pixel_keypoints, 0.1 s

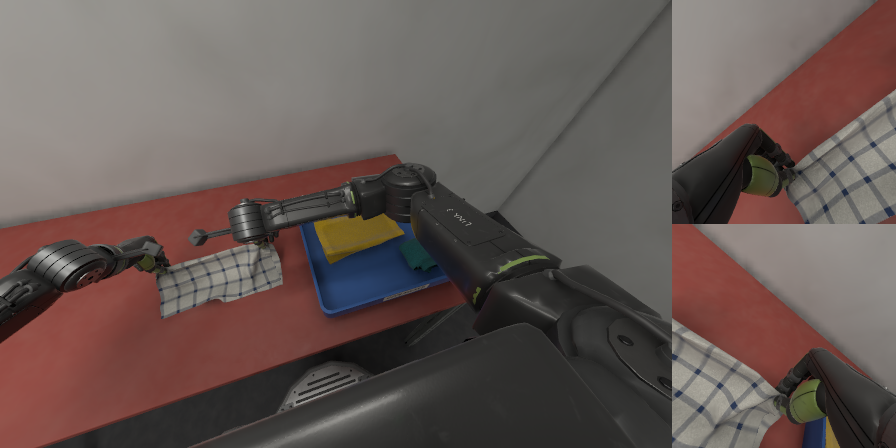R -204 50 631, 0 64 77, -31 -73 61, 0, tips 13 37 124, 19 50 126, 5 52 127, -12 47 121, -28 49 109. L -439 109 580, 0 64 77, 30 74 -60, 0, tips 16 -39 125, 22 -52 126, 3 -48 125, -12 -47 122, -27 -49 109. Base. Camera 607, 0 -62 -78

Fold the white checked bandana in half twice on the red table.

R414480554427526547426517546t504521492i501487495m500491496r500500500l500500500 L303518558332562550333553549t501478491i498513495m501506497r500500500l500500500 B500500500
